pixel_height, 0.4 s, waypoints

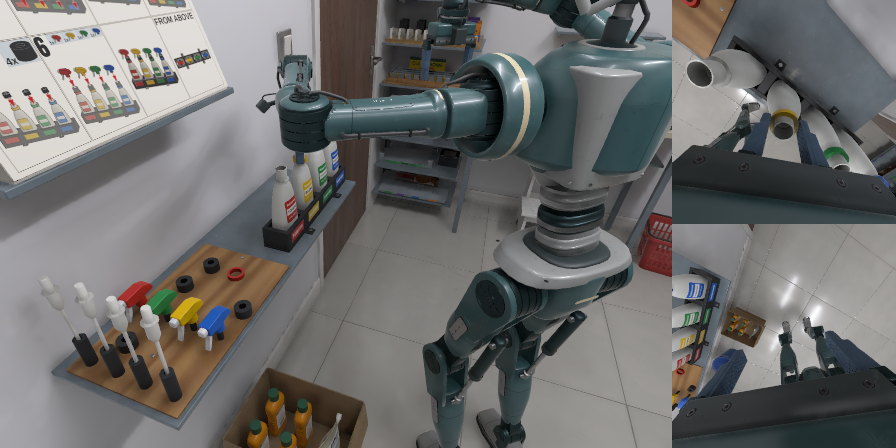R 288 256 1081, 0 100 0, 94 0 33, 110. L -89 424 932, -1 100 -2, -7 1 100, 37. Base. Camera 611, 0 56 83, 100 -1 0

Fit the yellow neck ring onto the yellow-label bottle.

R444072355 L299155185500500500517 B500500500
